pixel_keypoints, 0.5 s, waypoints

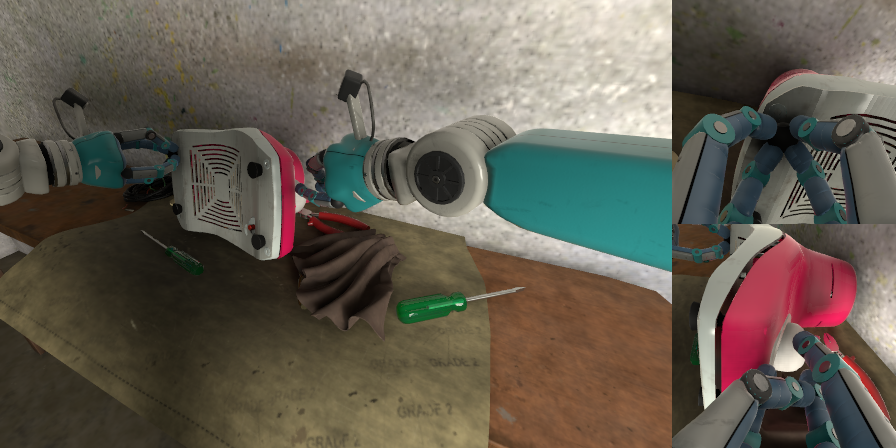R -32 -62 430, -63 -7 78, 69 41 60, 0, tips 0 18 108, 18 0 130, 0 27 132, -18 0 130. L -272 -111 540, 66 -22 72, 37 -74 -56, 12, tips 0 15 123, 16 0 121, 0 -11 121, -10 0 122. Head 26 31. Camera 327, 0 -85 -52

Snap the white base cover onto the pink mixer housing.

R541420500t500501499i500500500m500497500r499500501 L250407506337390511336405499t501468474i461502462m503535468r536503465
